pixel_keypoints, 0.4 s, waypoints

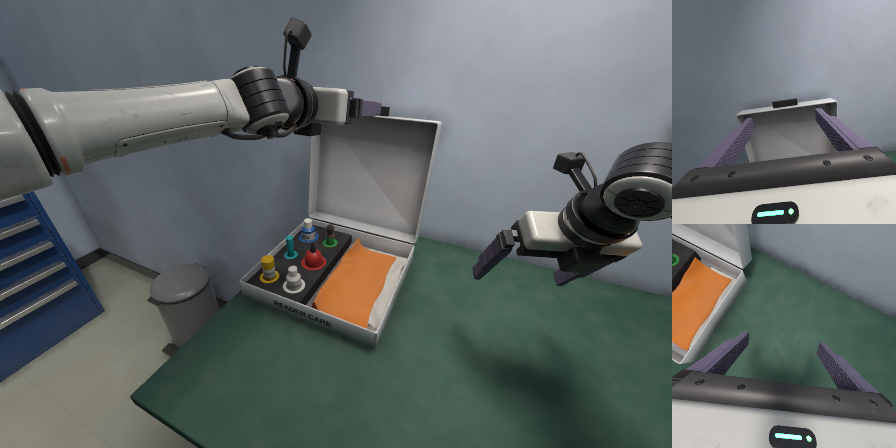R 322 88 520, 4 50 86, 99 6 -8, 128. L 18 -228 572, 43 -32 85, 90 23 -37, 115. Base. Head -10 32. Camera 502, 0 -85 -53

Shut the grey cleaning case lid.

R726529496 L475321500 B500500495
